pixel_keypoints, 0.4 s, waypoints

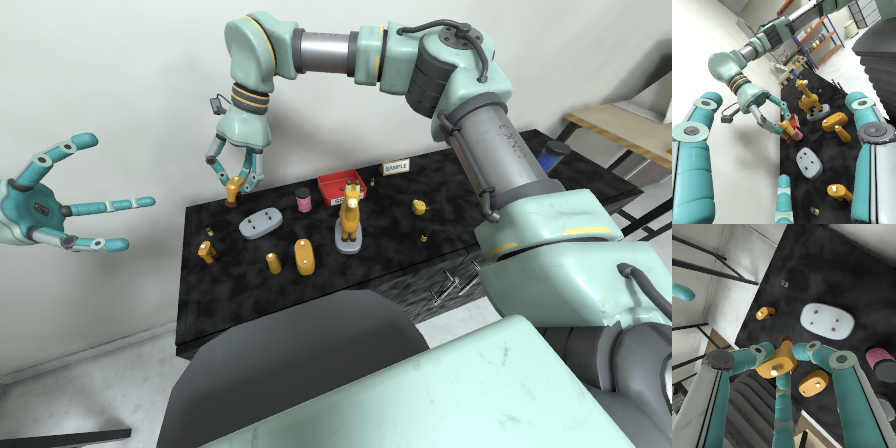R -205 -90 481, -36 75 55, 84 2 54, 25, tips 0 -21 146, 16 9 145, -19 10 146. L -328 -41 347, 93 -24 29, 34 84 -41, 142, tips 0 82 147, 71 -41 147, -71 -41 147. Base. Camera 506, 0 -63 -78

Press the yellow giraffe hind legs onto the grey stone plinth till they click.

R388396613400467653408455636t500521490i478488487m524482484 L180485501281528501287401501
